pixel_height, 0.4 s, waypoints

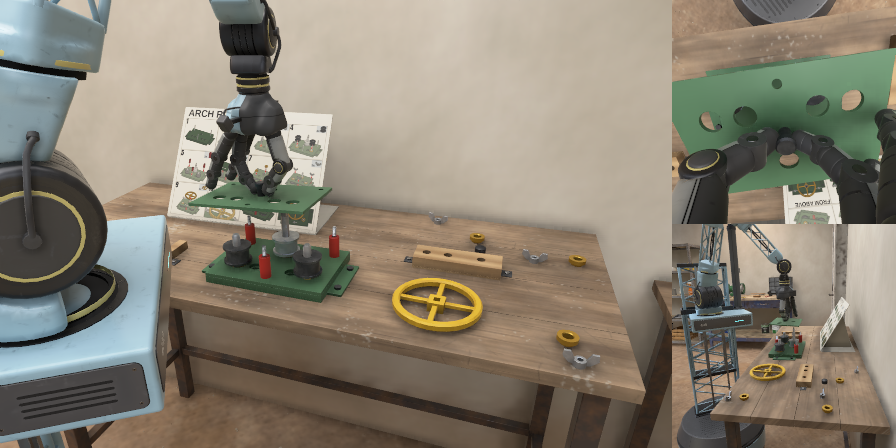R -149 314 910, 0 100 0, -87 0 49, 10, tips 0 -17 175, 30 101 174, 0 17 178, -30 102 174. Base. Camera 510, 0 40 92, 100 1 0

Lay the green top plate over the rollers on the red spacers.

R272186190500500499490t500525487i500500500m500461478r500506496 B500500500
